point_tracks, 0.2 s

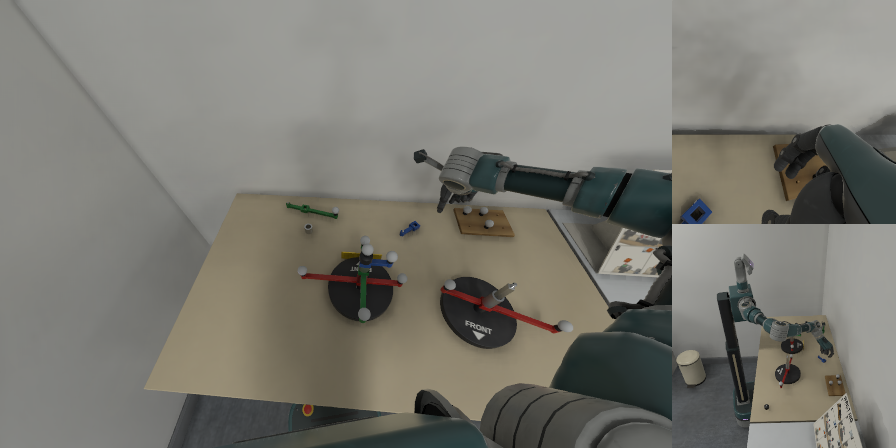R 324 -61 683, 1 62 79, 69 -57 44, 40, tips 15 19 124, 24 74 126, 6 74 125, -10 41 66, -22 40 59. Base. Head -8 52. Camera 630, 0 -61 -79
0: (461.2, 170.2, 0.589)
1: (439.2, 208.1, 0.670)
2: (449.0, 197.2, 0.697)
3: (0.015, 0.019, 0.124)
4: (0.024, 0.074, 0.126)
5: (0.006, 0.074, 0.125)
6: (-0.010, 0.041, 0.066)
7: (-0.022, 0.040, 0.059)
base: (0.000, 0.000, 0.000)
head: (-0.139, 0.907)

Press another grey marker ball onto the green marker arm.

0: (479.9, 163.8, 0.606)
1: (455.9, 201.2, 0.688)
2: (465.2, 190.9, 0.714)
4: (0.024, 0.074, 0.125)
5: (0.006, 0.075, 0.125)
7: (-0.021, 0.040, 0.059)
head: (-0.138, 0.907)
